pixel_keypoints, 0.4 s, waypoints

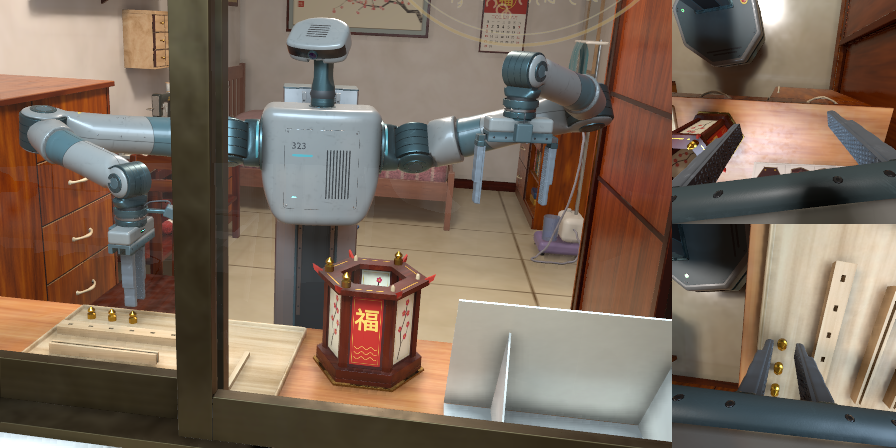R -434 158 1486, -4 96 28, -14 27 -95, 32. L 359 -54 1420, -4 96 28, 100 2 6, 128. Base. Camera 655, 4 -96 -28

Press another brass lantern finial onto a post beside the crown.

R293533503301605503291619504 L678374500706461500636458500 B500500500
